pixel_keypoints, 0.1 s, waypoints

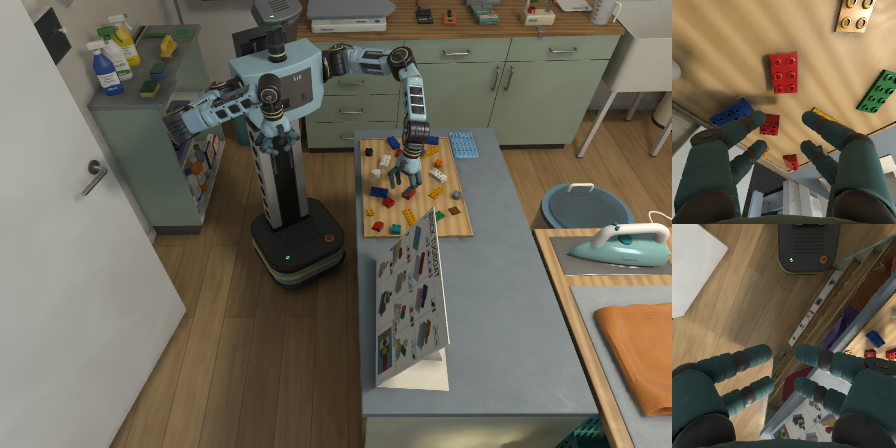R -179 -229 1405, 3 66 75, 86 -39 32, 19, tips 19 -18 109, 19 17 109, -19 17 109, -19 -17 109. L 235 -130 1573, -12 76 64, 73 50 -46, 37, tips 19 26 130, 19 -27 130, -19 -27 130, -19 27 130. Base. Camera 2037, -3 -66 -75

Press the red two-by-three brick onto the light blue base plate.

R438343500438393501447389499t500500500i500500499m500500500r500501500 L573401502570449503560440500t500503501i500499501m500499501r500502501 B500500500
